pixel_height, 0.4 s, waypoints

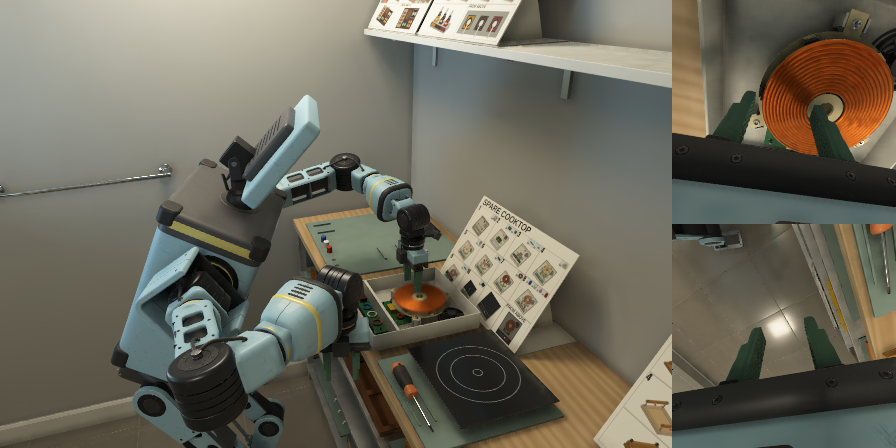R -17 705 807, -1 100 1, 100 1 1, 44. L 193 783 1277, 1 100 0, 28 0 -96, 61. Base. Camera 855, -2 42 91, 100 4 0

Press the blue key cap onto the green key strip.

R341372151 L381256092500500500500 B500500500
